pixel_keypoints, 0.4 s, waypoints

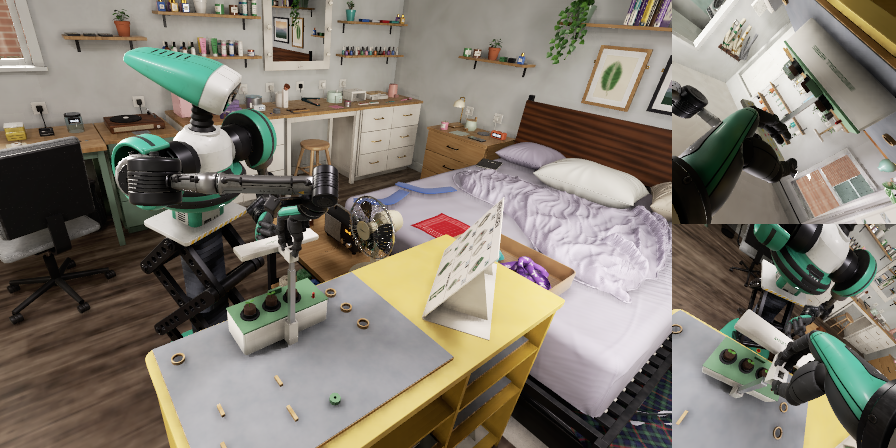R -104 54 886, -7 87 50, -56 -45 70, 18, tips 15 28 124, 24 60 126, 6 61 125, -10 43 56, -22 42 51. L -139 56 1102, 86 29 -42, 51 -39 77, 30, tips 15 -24 124, 23 -70 125, 6 -70 126, -10 -40 66, -21 -39 60. Base. Camera 1583, 6 -88 -48

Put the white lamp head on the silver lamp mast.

R455468505457541510452533499t504526491i497484494m500488495r500500500l501500500 L419509500455523497446533503t500500500i500500500m500500500r500500499l500500499 B500500500
